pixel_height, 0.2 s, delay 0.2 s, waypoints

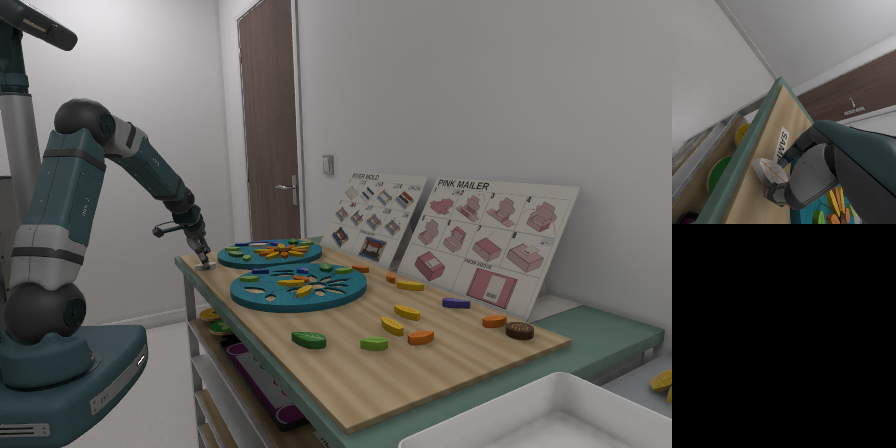R -394 329 1264, 31 95 5, -23 2 97, 14, tips 15 24 125, 16 64 126, 7 43 72. Base. Camera 362, 0 17 98, 100 3 0

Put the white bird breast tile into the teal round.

R205262031506482484486t500506499i500495499m500501494 B500500499
